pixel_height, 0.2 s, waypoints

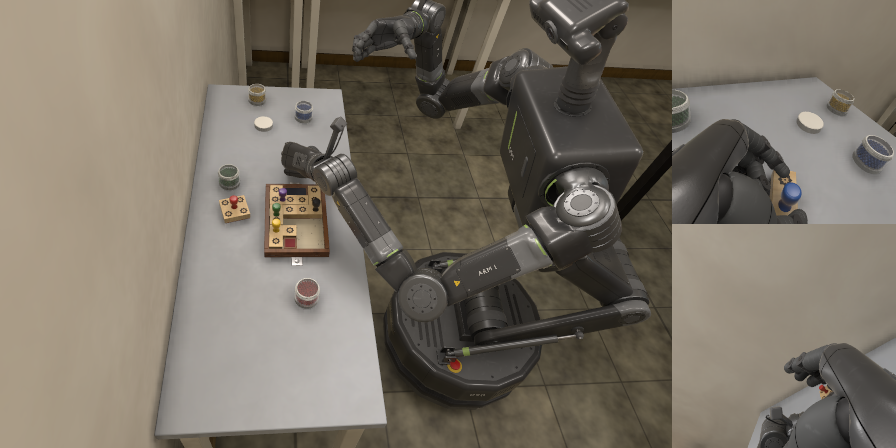R 164 552 938, -7 5 -100, -100 -3 6, 96, tips 15 -12 123, 21 106 124, 4 106 125, -13 107 122, -28 104 102. L 3 805 873, 17 62 77, 97 1 -22, 20, tips 15 -22 124, 16 -71 125, 6 -43 74, -10 -40 66, -21 -39 59. Camera 851, 8 78 62, 100 -10 0

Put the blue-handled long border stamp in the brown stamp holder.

R385049299500500500500 L304150044500500500497t500498500i500503500m500499501r500500501l501500500
